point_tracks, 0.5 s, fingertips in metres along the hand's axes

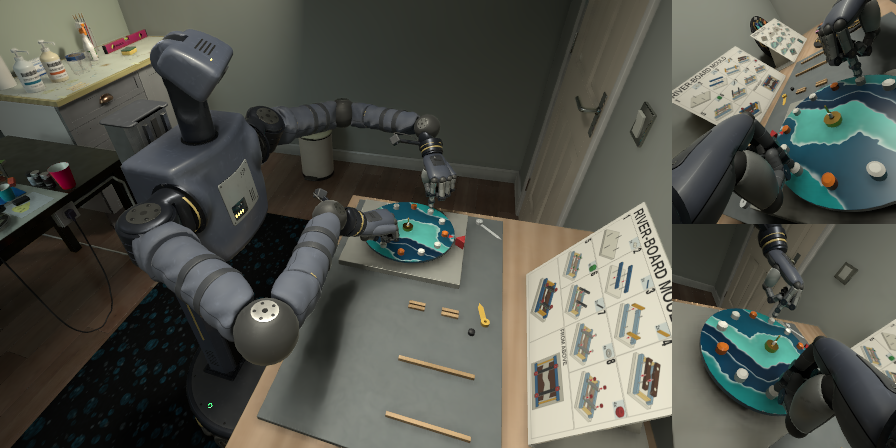R 120 38 972, 27 60 76, 84 -52 11, 0, tips 21 44 80, 17 48 125, 6 44 74, -10 40 66, -22 39 60. L 269 -56 1071, 3 93 38, -17 -37 91, 0, tips 21 -44 80, 17 -47 124, 6 -44 74, -10 -40 66, -22 -39 60. Base. Camera 742, -5 -77 -64
0: (373.0, 208.6, 0.882)
1: (378.8, 240.2, 0.971)
2: (385.4, 236.0, 0.973)
3 thumb: (0.021, 0.044, 0.080)
4 index: (0.017, 0.048, 0.125)
5 middle: (0.006, 0.044, 0.074)
6 ring: (-0.010, 0.040, 0.066)
7 little: (-0.022, 0.039, 0.060)
10: (434.1, 160.7, 1.026)
11: (429.6, 201.8, 1.080)
12: (432.5, 204.1, 1.062)
13 thumb: (0.021, -0.044, 0.080)
14 index: (0.017, -0.047, 0.124)
15 middle: (0.006, -0.044, 0.074)
16 ring: (-0.010, -0.040, 0.066)
17 little: (-0.022, -0.039, 0.060)
base: (0.000, 0.000, 0.000)

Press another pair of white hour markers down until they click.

0: (373.0, 216.9, 0.898)
1: (378.8, 247.2, 0.987)
2: (385.2, 243.1, 0.989)
3 thumb: (0.021, 0.045, 0.080)
4 index: (0.017, 0.047, 0.125)
5 middle: (0.006, 0.043, 0.074)
10: (433.2, 168.9, 1.040)
11: (428.8, 209.0, 1.095)
12: (431.6, 211.4, 1.076)
13 thumb: (0.021, -0.045, 0.080)
14 index: (0.017, -0.048, 0.125)
